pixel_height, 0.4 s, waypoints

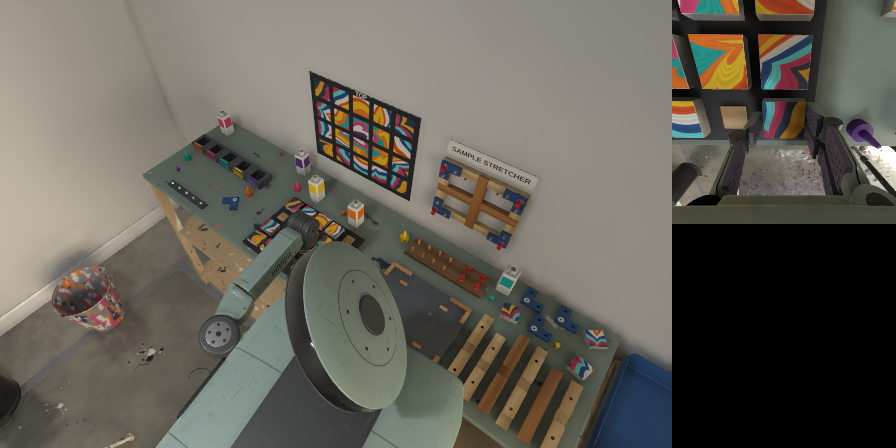R -128 1128 727, 0 100 0, 77 0 -64, 52. Base. Camera 1162, -3 77 64, 100 4 0

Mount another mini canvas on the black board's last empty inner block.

R312266072500500500500 B500500500
